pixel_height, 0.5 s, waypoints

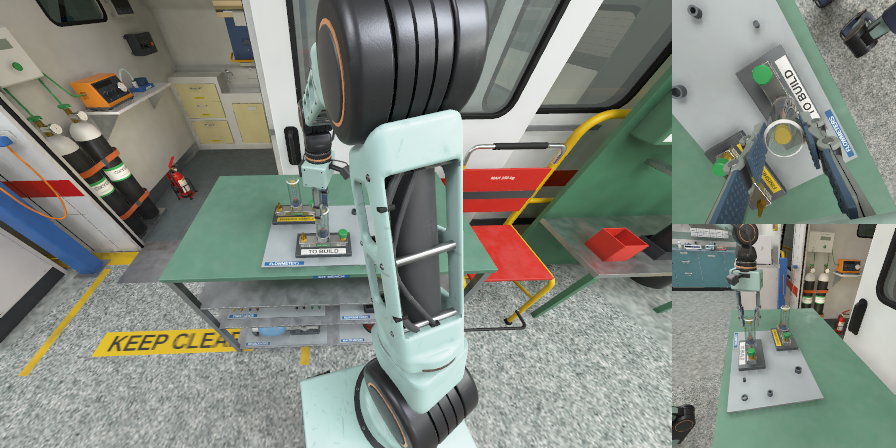R -43 458 501, 0 100 0, -24 0 -97, 40. Camera 629, 0 71 70, 100 0 0

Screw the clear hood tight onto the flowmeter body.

R321212170500610500494
